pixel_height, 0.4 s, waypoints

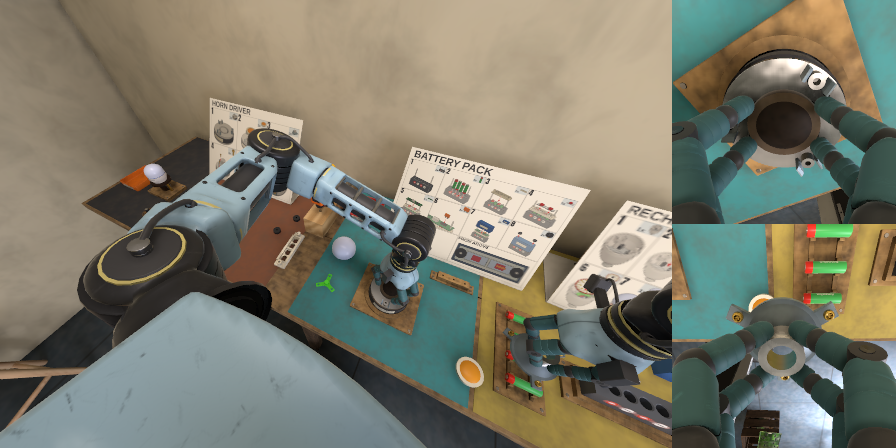R 347 422 71, 0 100 0, 90 0 -44, 10, tips 19 -15 129, 19 11 130, -19 11 130, -19 -13 130. L 146 561 248, 0 100 0, 56 0 -83, 44, tips 19 30 131, 19 -30 131, -19 -30 131, -19 30 131. Base. Head 41 50. Camera 619, 0 77 64, 100 0 0

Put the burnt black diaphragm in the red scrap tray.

R546352198500500500490t500509496i501481491m501482491r501522488 L392281086500500500485t500497500i500504500m500505499r500497500 B500500500 E499500
